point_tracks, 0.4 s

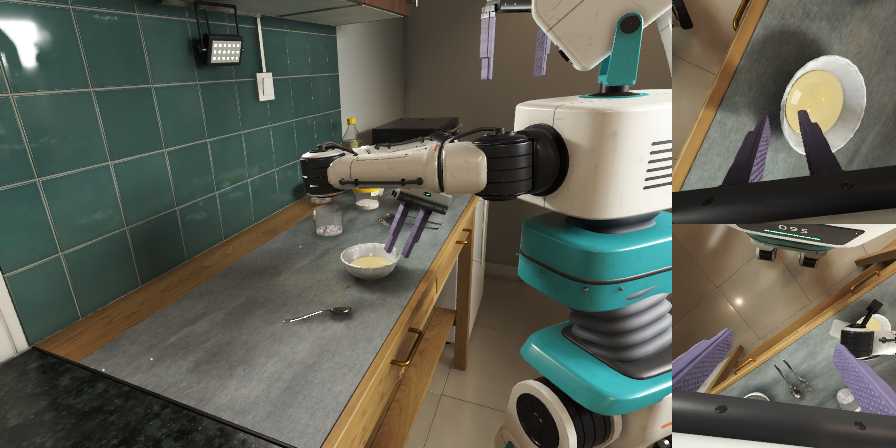R 385 -330 898, 6 94 34, -94 17 -28, 128. L 148 61 993, -34 90 27, -92 -26 -29, 36. Camera 456, -6 -94 -34
0: (517.5, 9.2, 0.857)
1: (540.2, 68.8, 0.919)
2: (484.0, 73.1, 0.877)
10: (416.7, 202.8, 0.961)
11: (386.5, 245.6, 0.985)
12: (407.0, 251.3, 1.002)

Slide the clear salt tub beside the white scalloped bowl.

0: (517.5, 9.2, 0.857)
1: (540.2, 68.8, 0.919)
2: (484.0, 73.0, 0.877)
10: (415.8, 179.0, 0.964)
11: (386.2, 222.4, 0.990)
12: (406.5, 227.8, 1.009)
